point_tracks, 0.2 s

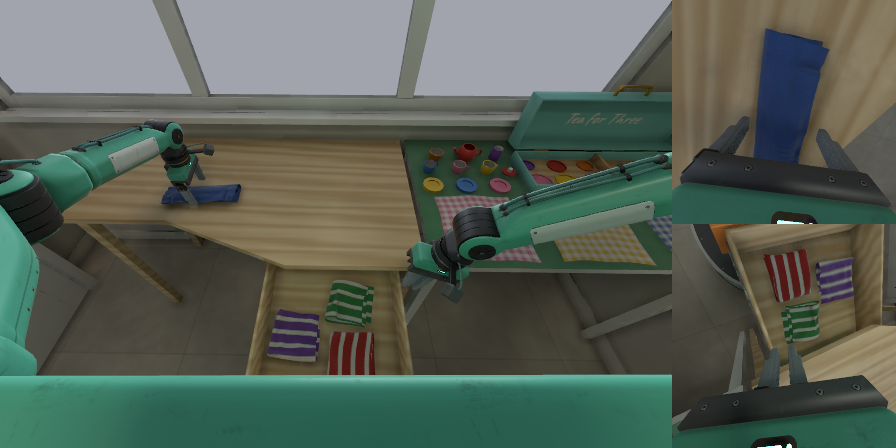R 174 135 617, -33 57 75, -94 -30 -18, 13. L -449 -113 868, 0 57 82, 5 82 -57, 99. Base. Head 0 52. Camera 1401, 0 -61 -79
0: (443.5, 256.8, 0.526)
1: (416.9, 283.5, 0.620)
2: (404.1, 279.8, 0.614)
10: (178.5, 159.7, 0.770)
11: (191.5, 202.3, 0.834)
12: (200.4, 174.9, 0.902)
base: (0.000, 0.000, 0.000)
head: (-0.002, 0.907)

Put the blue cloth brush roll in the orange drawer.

0: (452.8, 257.1, 0.525)
1: (425.7, 284.7, 0.617)
2: (412.8, 279.2, 0.615)
10: (179.2, 161.2, 0.774)
11: (192.1, 203.5, 0.839)
12: (200.9, 176.1, 0.906)
